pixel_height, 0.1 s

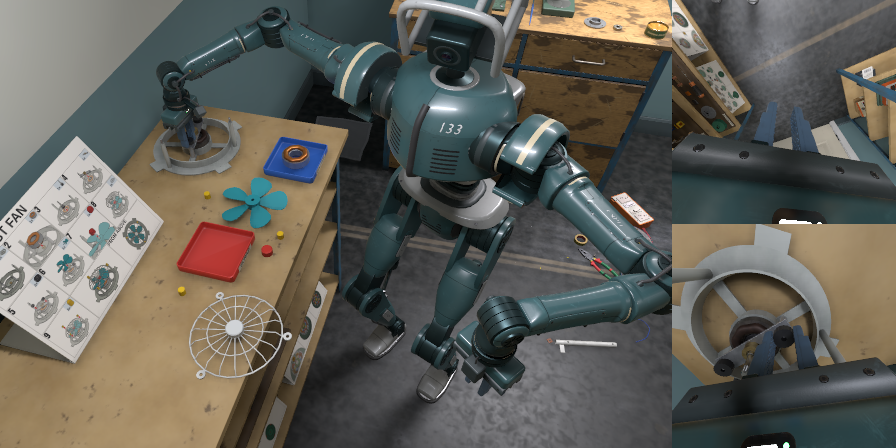R -440 993 1202, -1 100 0, -37 -1 -93, 25. L 237 916 425, 0 100 0, 59 0 -81, 20. Base. Camera 1065, -1 75 66, 100 2 0

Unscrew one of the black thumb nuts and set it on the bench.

R187139072500446500475 B500500500
